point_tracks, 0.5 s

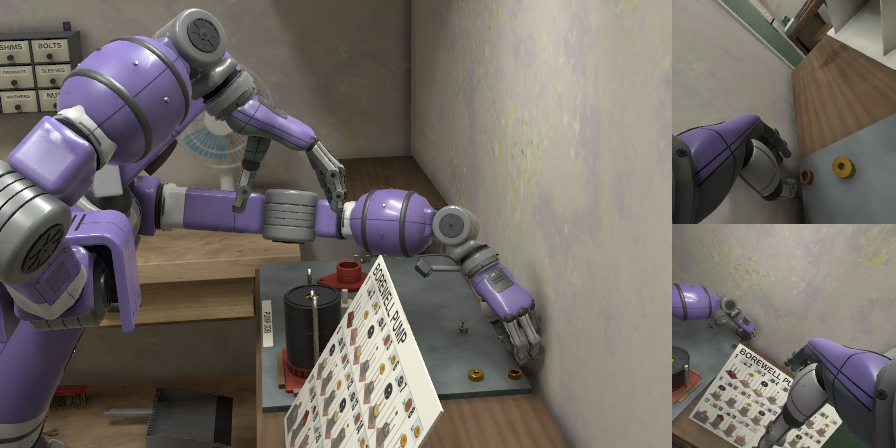R -60 -28 1037, 3 94 33, 99 -6 9, 96, tips 15 -12 123, 21 106 124, 4 106 125, -13 107 122. L 292 203 1352, 34 88 33, -39 -19 90, 31, tips 15 -24 124, 24 -70 125, 6 -70 125, -10 -40 65. Base. Camera 707, -3 -94 -33
0: (281.7, 104.3, 0.998)
1: (239.2, 203.0, 1.032)
2: (332.9, 197.7, 1.042)
3: (0.015, -0.012, 0.123)
4: (0.021, 0.106, 0.124)
5: (0.004, 0.106, 0.125)
6: (-0.013, 0.107, 0.122)
10: (495.9, 285.3, 1.312)
11: (507.1, 344.0, 1.375)
12: (525.7, 354.3, 1.329)
13: (0.015, -0.024, 0.124)
14: (0.024, -0.070, 0.125)
15: (0.006, -0.070, 0.125)
16: (-0.010, -0.040, 0.065)
base: (0.000, 0.000, 0.000)

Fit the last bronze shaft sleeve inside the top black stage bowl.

0: (282.7, 104.3, 0.997)
1: (240.1, 203.0, 1.032)
2: (333.8, 197.8, 1.042)
10: (497.2, 301.0, 1.325)
11: (506.7, 358.5, 1.389)
12: (525.4, 369.3, 1.343)
14: (0.023, -0.070, 0.125)
16: (-0.010, -0.041, 0.067)
